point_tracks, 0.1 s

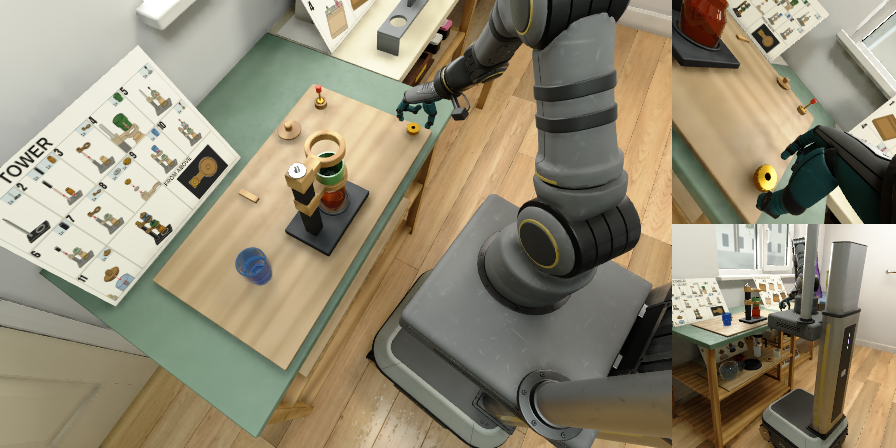R 180 -236 853, 7 43 90, -91 -34 24, 33, tips 13 8 104, 13 70 105, 5 37 63. Base. Camera 1486, -8 -43 -90
0: (420.3, 79.0, 0.745)
1: (424.5, 123.1, 0.846)
2: (402.4, 116.7, 0.859)
3: (0.013, 0.008, 0.104)
4: (0.013, 0.070, 0.105)
5: (0.005, 0.037, 0.063)
base: (0.000, 0.000, 0.000)

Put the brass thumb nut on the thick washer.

0: (420.0, 80.0, 0.747)
1: (424.2, 123.8, 0.848)
2: (402.3, 117.5, 0.861)
5: (0.005, 0.036, 0.062)
